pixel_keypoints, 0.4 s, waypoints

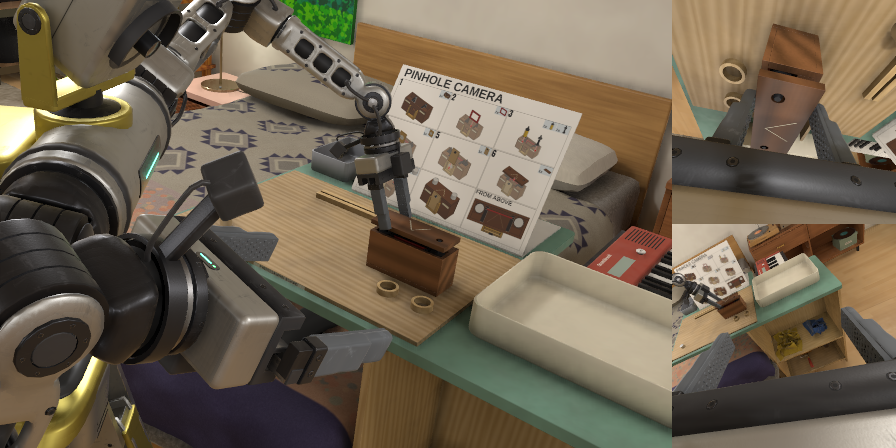R -17 47 520, 62 5 78, 65 51 -56, 110. L 104 -12 1344, 19 95 23, 61 -30 73, 55. Base. Camera 684, 9 -89 -44

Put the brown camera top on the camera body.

R335608498 L544400504567490501547506507 B500500500
